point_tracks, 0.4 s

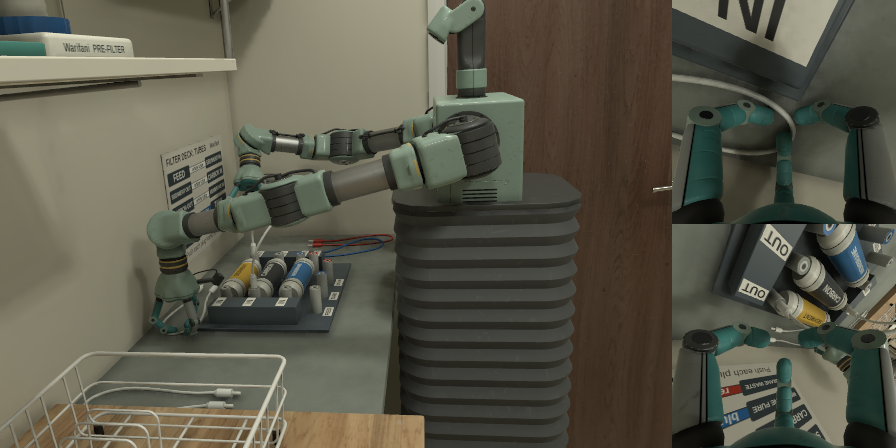R -236 -18 1567, 6 95 -30, -11 -30 -95, 33, tips 0 -24 133, 21 12 133, -21 12 132. L -342 243 1265, 6 96 26, 69 15 -71, 24, tips 0 20 133, 18 -10 133, -17 -9 132. Base. Camera 552, -6 -96 -27
0: (249.2, 176.3, 1.603)
1: (252.1, 219.3, 1.592)
2: (247.3, 213.4, 1.541)
3: (0.000, -0.024, 0.133)
4: (0.021, 0.012, 0.133)
5: (-0.021, 0.012, 0.132)
10: (175.3, 281.4, 1.233)
11: (187.4, 334.3, 1.250)
12: (177.6, 328.7, 1.281)
13: (0.000, 0.020, 0.133)
14: (0.018, -0.010, 0.133)
15: (-0.017, -0.009, 0.132)
base: (0.000, 0.000, 0.000)

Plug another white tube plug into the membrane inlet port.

0: (249.0, 176.5, 1.603)
1: (252.0, 219.4, 1.592)
2: (247.1, 213.5, 1.541)
3: (0.000, -0.025, 0.133)
4: (0.022, 0.013, 0.133)
10: (175.4, 282.2, 1.234)
11: (186.9, 334.6, 1.252)
12: (178.6, 329.9, 1.278)
13: (0.000, 0.016, 0.133)
14: (0.014, -0.008, 0.133)
15: (-0.014, -0.008, 0.133)
